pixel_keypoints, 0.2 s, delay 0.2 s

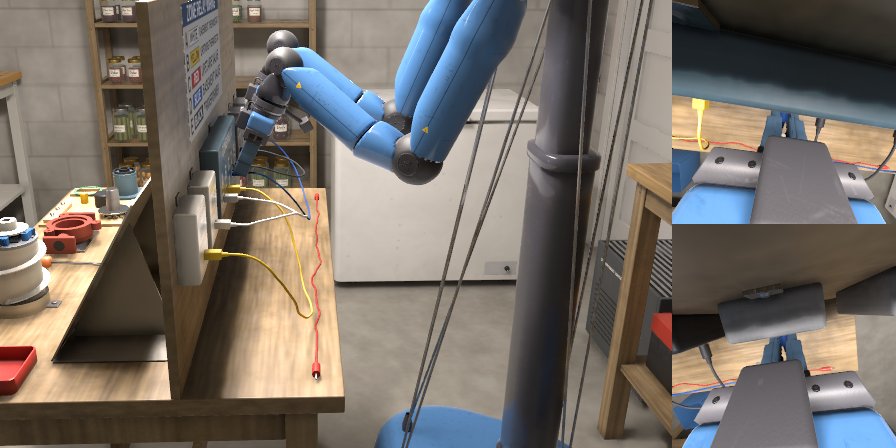R -205 -221 1725, -36 88 32, -3 -35 94, 11. L -192 -115 1440, -41 86 31, -4 -35 93, 12. Base. Camera 601, 1 -94 -35

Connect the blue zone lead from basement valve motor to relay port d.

R433294499416367495418359504 L428335499407410504405419495 B500500500
